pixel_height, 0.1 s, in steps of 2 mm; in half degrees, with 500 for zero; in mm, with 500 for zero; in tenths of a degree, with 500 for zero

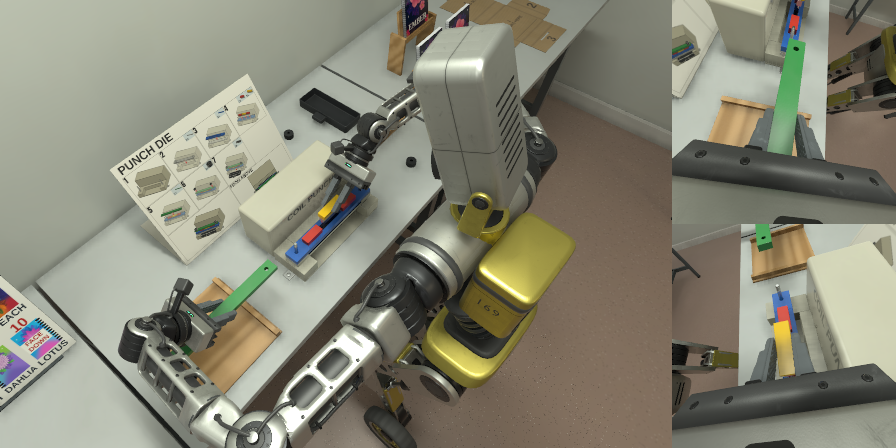R -16 914 666, -48 65 -59, -77 0 63, 21. L -239 906 387, 46 69 55, 77 0 -64, 30. Base. Camera 1863, 0 83 55, 100 0 0

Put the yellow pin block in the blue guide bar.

R329205472500500500479 L223309479500500500471 B500500500
